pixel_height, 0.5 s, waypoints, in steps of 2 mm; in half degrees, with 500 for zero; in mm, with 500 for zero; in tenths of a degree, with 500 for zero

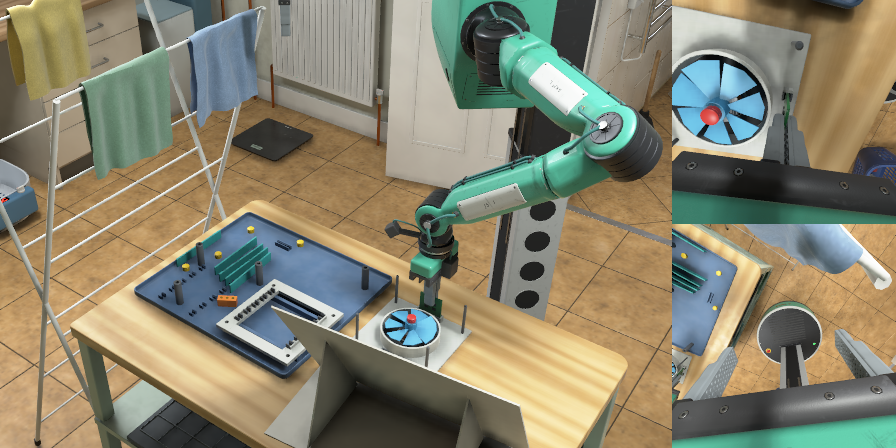R -110 721 1817, 0 100 0, -6 0 100, 110. L 198 1103 1305, 0 100 0, 58 0 81, 2. Base. Camera 2018, 0 58 82, 100 -1 0

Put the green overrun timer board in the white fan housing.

R284019648500500500500 L430300453500500500498 B500500500
